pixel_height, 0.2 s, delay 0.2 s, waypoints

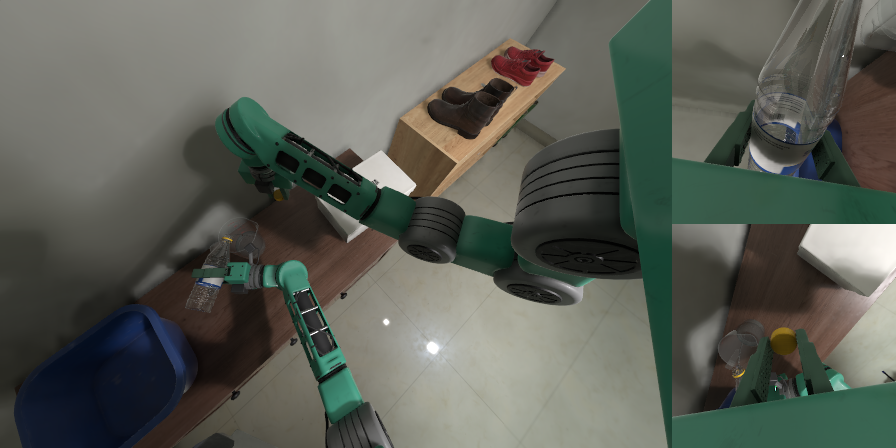R -154 545 294, 0 100 0, 99 0 -14, 30. L -369 626 88, -100 -2 -1, -2 99 -11, 60. Base. Camera 827, 0 93 36, 100 0 0

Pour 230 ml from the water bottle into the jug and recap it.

R279195281500500500492 L206276177532500495496 B500500500
